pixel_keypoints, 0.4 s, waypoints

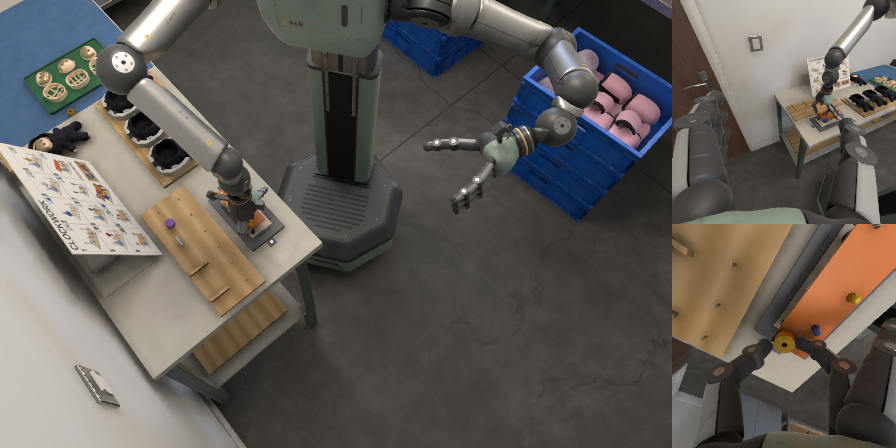R -240 -6 1429, 0 43 90, 17 -89 42, 25, tips 0 -23 145, 23 103 129, 0 20 147, -23 103 129. L 220 -102 1043, -92 38 11, -28 -82 50, 126, tips 0 76 145, 23 -74 147, 0 -74 147, -23 -74 147. Base. Camera 2175, -1 -42 -91

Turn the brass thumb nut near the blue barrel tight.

R406465500412501503414488497t500511497i500497502m500485495r500496503 L663387500593384500621466500 B500500500
